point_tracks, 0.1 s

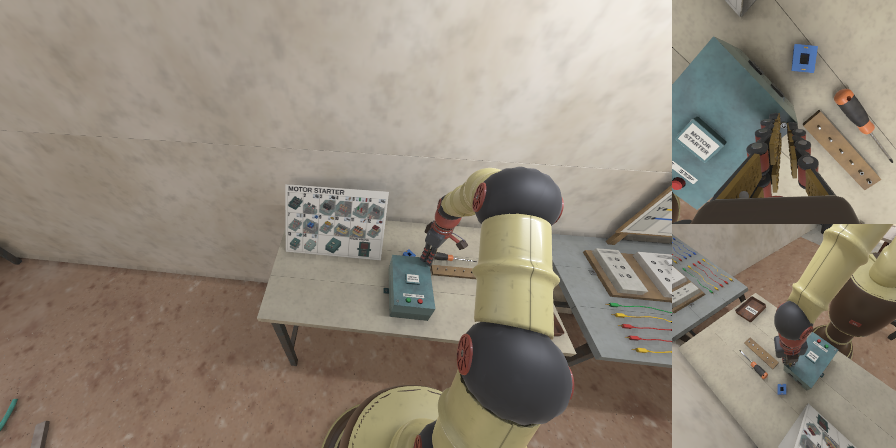R 352 131 1018, -1 67 75, 73 -51 46, 7. Base. Camera 972, 0 -66 -75
0: (436.3, 237.8, 0.928)
1: (425.2, 259.5, 1.011)
2: (429.2, 255.4, 1.024)
base: (0.000, 0.000, 0.000)

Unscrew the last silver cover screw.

0: (436.5, 236.7, 0.929)
1: (427.4, 258.6, 1.012)
2: (427.7, 254.4, 1.025)
